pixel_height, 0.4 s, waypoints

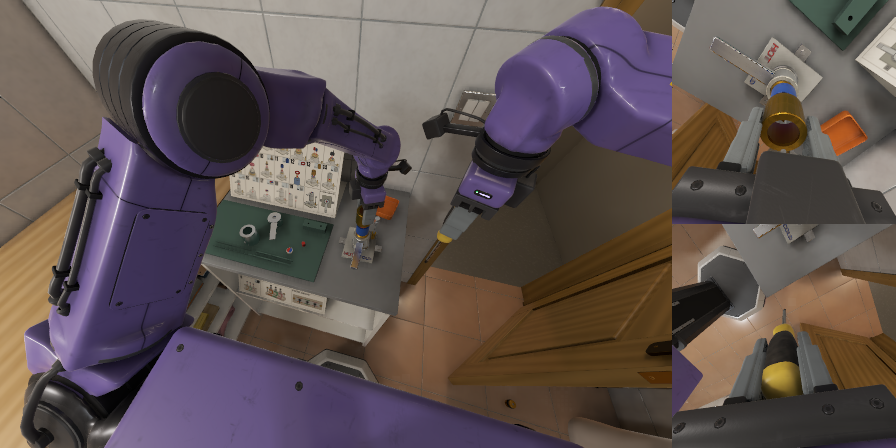R 194 296 215, 0 100 0, 55 0 83, 30. L 80 481 381, 0 100 0, -19 0 98, 45. Base. Head 14 54. Camera 653, 0 81 58, 100 0 0

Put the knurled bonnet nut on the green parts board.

R454221358500500500490 L346214198500513501490 B500500500 E499500
